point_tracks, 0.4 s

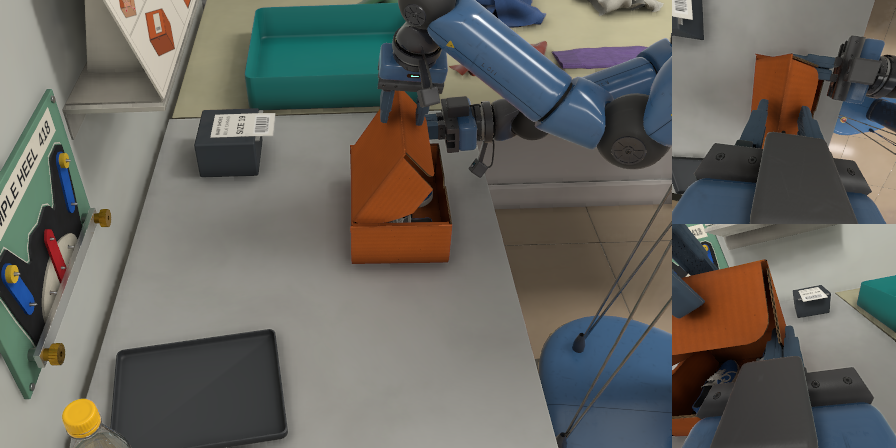R 111 -162 1265, -99 8 6, 0 -66 75, 6. L 104 -174 1157, -7 54 84, 100 7 4, 44. Base. Camera 826, -3 -76 -65
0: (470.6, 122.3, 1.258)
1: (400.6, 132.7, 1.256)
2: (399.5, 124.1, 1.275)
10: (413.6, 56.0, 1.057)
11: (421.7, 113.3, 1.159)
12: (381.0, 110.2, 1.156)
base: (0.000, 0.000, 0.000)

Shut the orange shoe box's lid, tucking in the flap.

0: (470.4, 122.1, 1.257)
1: (400.3, 132.2, 1.256)
2: (399.3, 123.9, 1.275)
10: (402.3, 62.5, 1.065)
11: (415.3, 118.7, 1.165)
12: (374.6, 117.4, 1.165)
